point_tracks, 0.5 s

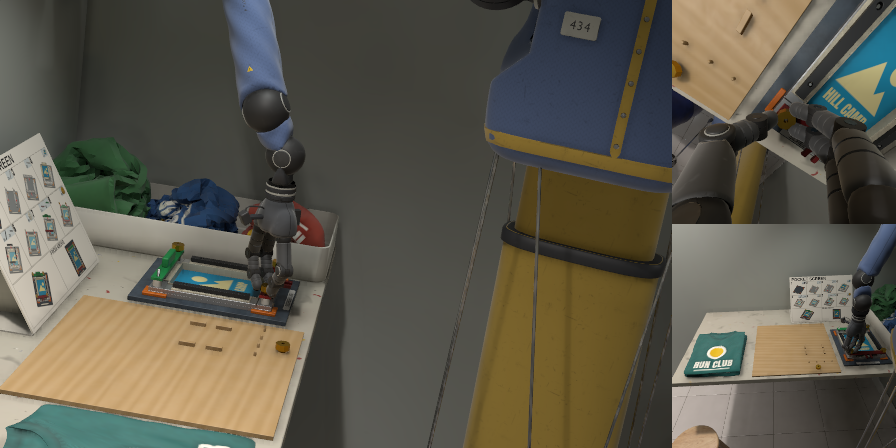R -135 117 2126, -14 95 28, -50 -32 80, 14, tips 0 -19 176, 15 16 178, -15 18 177. Camera 803, 15 -95 -28
0: (274.9, 224.8, 2.093)
1: (271.0, 285.0, 2.113)
2: (263.4, 278.9, 2.140)
3: (0.000, -0.019, 0.176)
4: (0.015, 0.016, 0.178)
5: (-0.015, 0.018, 0.177)

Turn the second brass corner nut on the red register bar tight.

0: (273.7, 224.4, 2.092)
1: (263.5, 282.7, 2.117)
2: (268.2, 280.2, 2.135)
3: (0.000, -0.008, 0.172)
4: (0.015, 0.009, 0.175)
5: (-0.015, 0.011, 0.175)
